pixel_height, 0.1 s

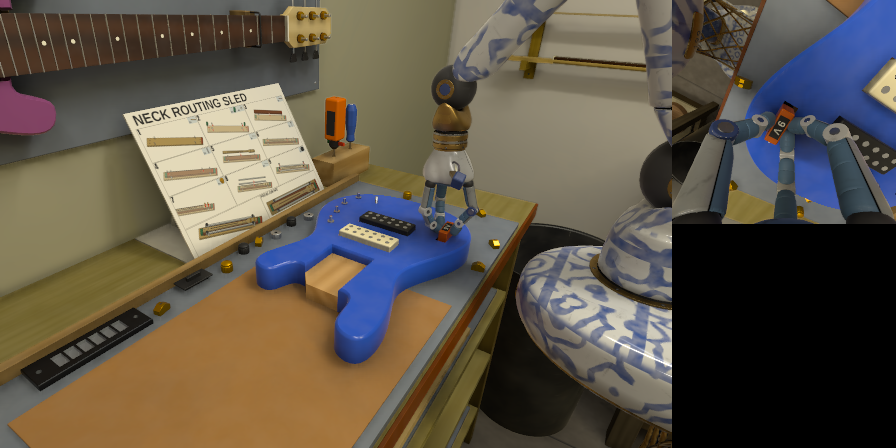R 214 382 750, 5 99 -9, -84 9 54, 12, tips 0 -19 147, 8 9 144, -7 9 143. Base. Camera 459, 1 45 89, 100 -3 0

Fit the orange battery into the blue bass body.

R443227074500500500488t500513494i494492496m503492497 B500500500
